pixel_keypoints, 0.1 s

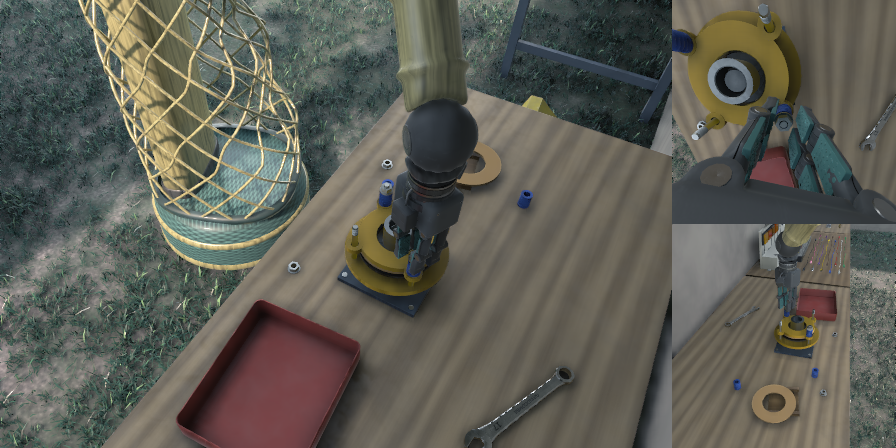R 124 41 828, 0 63 78, 55 65 -53, 25. Camera 815, 0 -64 -77

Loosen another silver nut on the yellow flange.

R590460500577521503582557497
